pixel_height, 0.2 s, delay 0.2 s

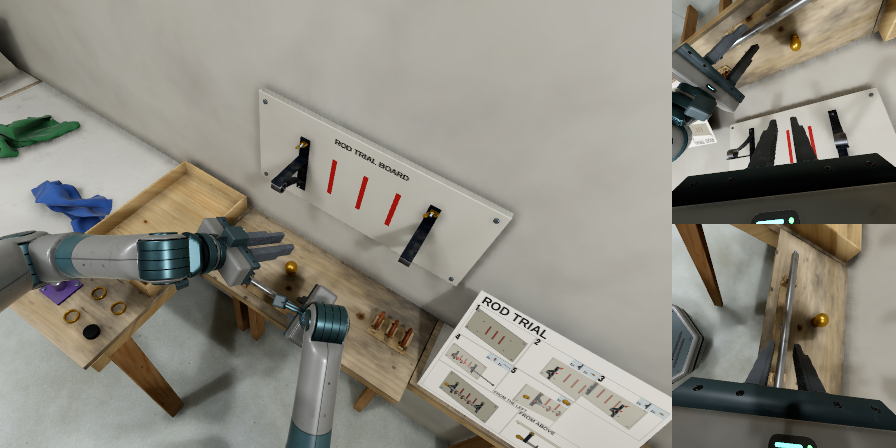R 23 884 402, -20 85 48, 49 -34 80, 34. L -22 664 446, 67 53 52, -62 0 79, 25. Base. Camera 951, 11 79 60, 99 -14 0

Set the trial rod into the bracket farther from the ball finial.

R294307049 L281243286 B500500500
